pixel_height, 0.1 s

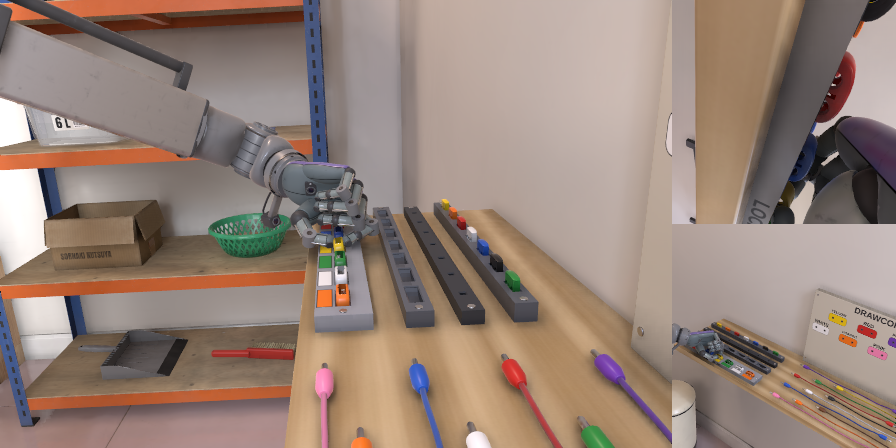R -8 191 575, 1 38 -93, 100 0 1, 0, tips 18 37 103, 19 59 104, 7 32 76, -8 29 69, -16 30 60. Base. Camera 212, -1 28 96, 100 5 0

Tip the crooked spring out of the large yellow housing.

R336238029500500500501t500503498i501494497m500499497r500499497l501500499 B500500500
